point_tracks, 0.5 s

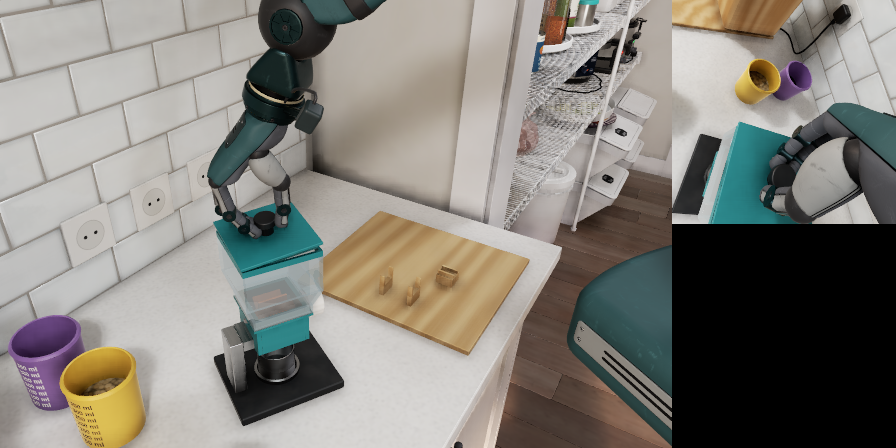R -82 -3 674, 30 76 58, -95 25 17, 18, tips 15 31 123, 21 63 125, 4 66 125. Base. Camera 613, 0 -85 -52
0: (223.9, 134.7, 0.605)
1: (281.2, 216.4, 0.671)
2: (251.2, 224.6, 0.677)
3: (0.015, 0.031, 0.123)
4: (0.021, 0.063, 0.125)
5: (0.004, 0.066, 0.125)
base: (0.000, 0.000, 0.000)

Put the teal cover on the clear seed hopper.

0: (225.6, 141.9, 0.610)
1: (276.4, 223.8, 0.678)
2: (258.2, 228.7, 0.682)
3: (0.015, 0.035, 0.123)
4: (0.021, 0.062, 0.125)
5: (0.004, 0.064, 0.125)
